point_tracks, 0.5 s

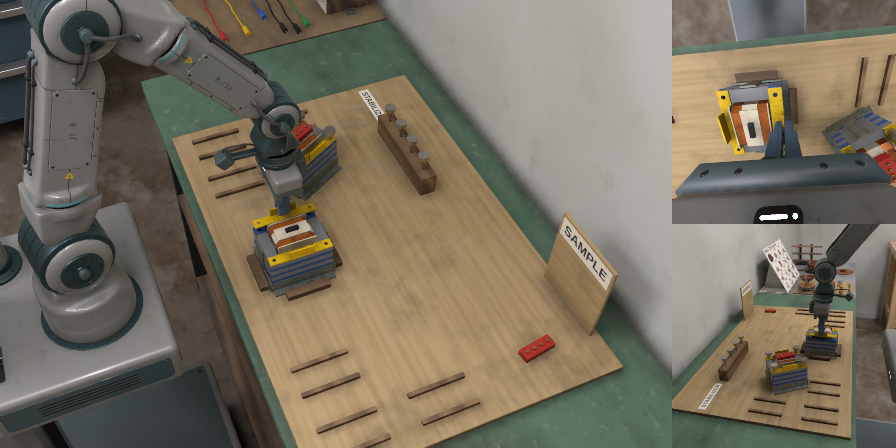R -94 -31 1379, 1 64 77, -38 -70 60, 2. Base. Camera 1138, -1 -66 -76
0: (276.1, 156.8, 1.288)
1: (283.2, 209.7, 1.373)
2: (278.9, 201.0, 1.386)
base: (0.000, 0.000, 0.000)

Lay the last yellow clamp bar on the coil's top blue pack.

0: (276.8, 163.3, 1.297)
1: (284.8, 217.5, 1.380)
2: (278.5, 204.8, 1.399)
